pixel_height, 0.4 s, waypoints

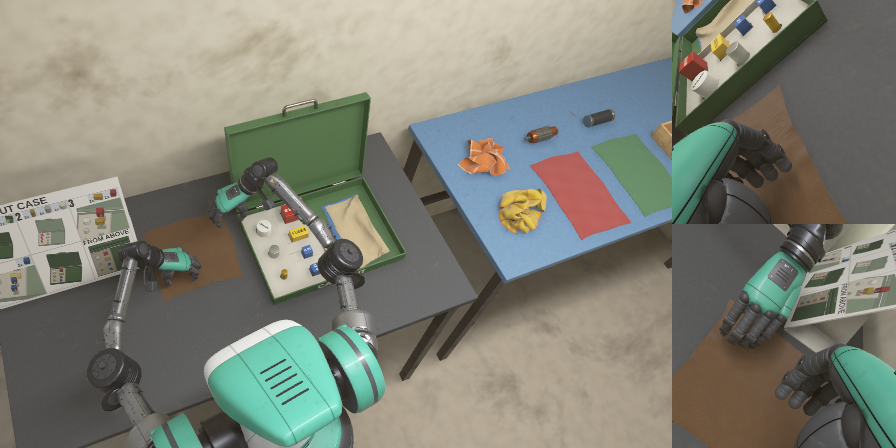R -138 1488 954, 0 100 0, -93 0 -36, 47, tips 15 16 124, 21 78 125, 4 77 126, -12 78 122, -28 80 109. L -271 1602 811, -1 100 -1, -92 -1 -39, 54, tips 15 -12 124, 21 -81 125, 4 -82 125, -12 -82 121, -28 -84 109. Base. Camera 1637, 10 83 54, 99 -12 0

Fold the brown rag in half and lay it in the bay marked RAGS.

R229220150500500500499t500500500i500499500m500499500r500500500l500500500 L195276029502500497511t500506500i500495500m500495500r500495500l500495500 B500500500
